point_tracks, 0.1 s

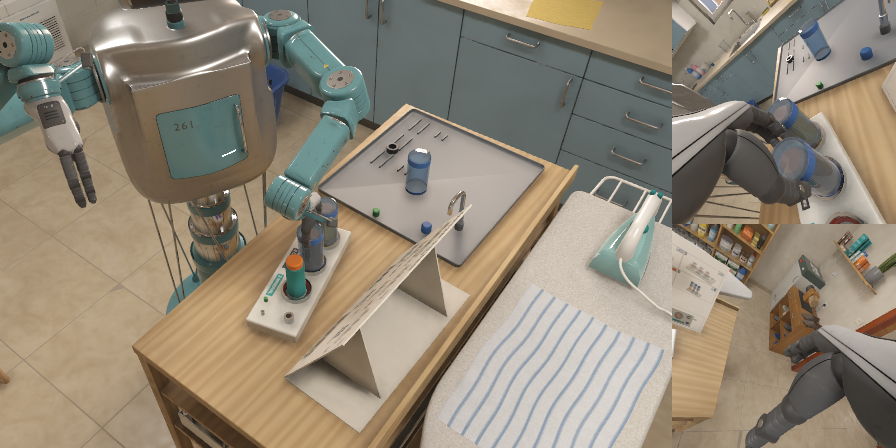R -427 -80 1055, 1 70 72, 43 65 -63, 96, tips 15 -12 123, 21 106 124, 4 106 125. L -57 17 1378, 0 70 71, -17 70 -69, 55, tips 15 -12 124, 25 -81 125, 6 -81 126. Base. Camera 1142, 0 -70 -72
0: (57.5, 116.6, 0.969)
1: (74.8, 155.2, 1.091)
2: (86.7, 196.6, 1.018)
3: (0.015, -0.012, 0.123)
4: (0.021, 0.106, 0.124)
5: (0.004, 0.106, 0.125)
10: (307.1, 190.1, 1.293)
11: (305.6, 242.9, 1.352)
12: (312.3, 218.7, 1.404)
13: (0.015, -0.012, 0.124)
14: (0.025, -0.081, 0.125)
15: (0.006, -0.081, 0.126)
base: (0.000, 0.000, 0.000)

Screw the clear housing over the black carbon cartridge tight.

0: (57.6, 116.8, 0.969)
1: (74.9, 155.3, 1.091)
2: (86.8, 196.7, 1.018)
10: (307.0, 190.2, 1.293)
11: (311.5, 243.9, 1.351)
12: (306.7, 218.0, 1.406)
13: (0.015, -0.008, 0.124)
14: (0.025, -0.085, 0.125)
15: (0.006, -0.085, 0.126)
